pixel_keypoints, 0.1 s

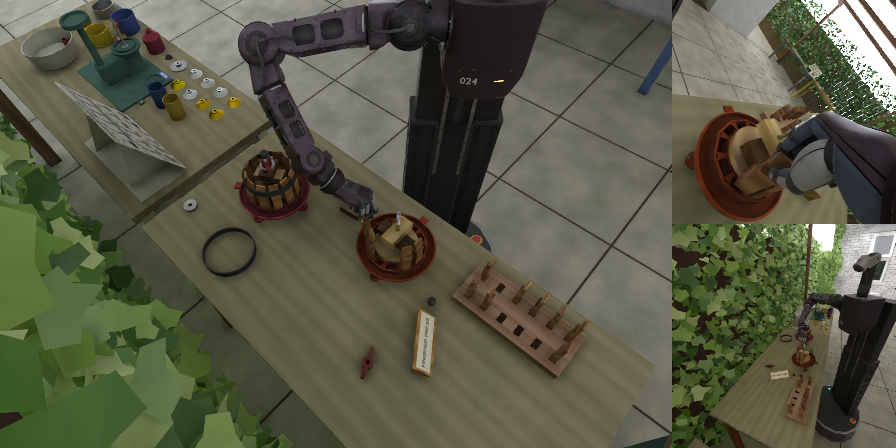R 72 -24 1100, 24 69 69, 93 4 -36, 4, tips 13 31 104, 19 47 105, 5 47 105, -9 35 47, -18 35 43. Base. Camera 1082, -7 -55 -83

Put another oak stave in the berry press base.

R519431502525486501532486503t502514495i499493497m500494497r500500500l500500500 B500500500
